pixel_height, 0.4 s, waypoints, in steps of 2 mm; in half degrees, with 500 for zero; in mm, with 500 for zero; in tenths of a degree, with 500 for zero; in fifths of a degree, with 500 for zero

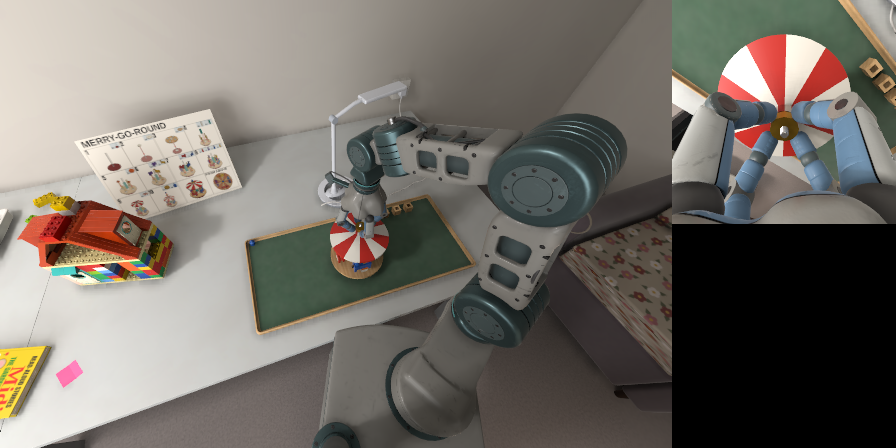R 68 587 405, 1 100 0, 97 -1 24, 28, tips 0 -23 157, 24 0 157, 0 24 157, -23 0 157. Base. Head 8 55. Camera 1524, 0 82 57, 100 0 0

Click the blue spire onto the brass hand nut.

R346212492500500500499t500500500i500500501m500501500r499500500 B500500500
